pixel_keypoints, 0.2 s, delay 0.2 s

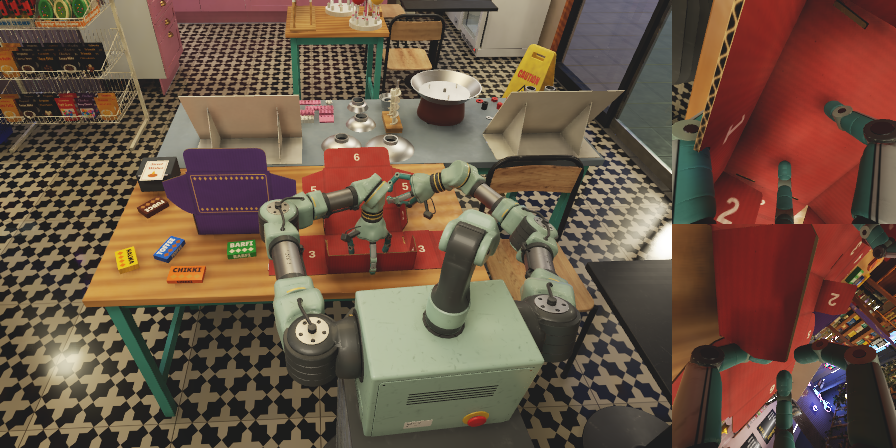R 170 -87 1421, -84 23 49, -53 -56 -64, 26, tips 0 -21 132, 18 10 133, -18 11 133. L 101 97 1331, 1 78 62, -90 -27 35, 101, tips 0 58 146, 50 -29 147, -51 -28 147. Base. Camera 985, 1 -74 -67

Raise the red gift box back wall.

R597461462560477455555471439t500499500i500500500m499500500 L534505508512543506552562504t500499500i498502500m494498501 B500500500
